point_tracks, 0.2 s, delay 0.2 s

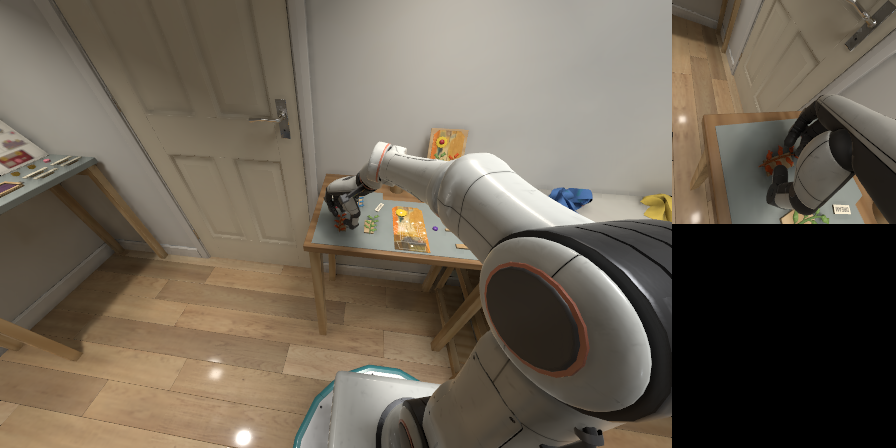R 18 -12 750, 1 72 69, -61 -54 58, 20, tips 24 38 154, 24 95 156, 9 62 106, -14 57 94, -31 56 84. Base. Camera 536, 0 -73 -69
0: (340.7, 189.7, 0.667)
1: (344.2, 222.5, 0.739)
2: (336.8, 216.2, 0.761)
3: (0.024, 0.038, 0.154)
4: (0.024, 0.095, 0.156)
5: (0.009, 0.062, 0.106)
6: (-0.014, 0.057, 0.094)
7: (-0.031, 0.056, 0.084)
base: (0.000, 0.000, 0.000)

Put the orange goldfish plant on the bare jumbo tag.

0: (340.5, 190.0, 0.667)
1: (343.6, 222.8, 0.739)
2: (336.1, 216.5, 0.761)
4: (0.024, 0.095, 0.157)
7: (-0.030, 0.056, 0.084)
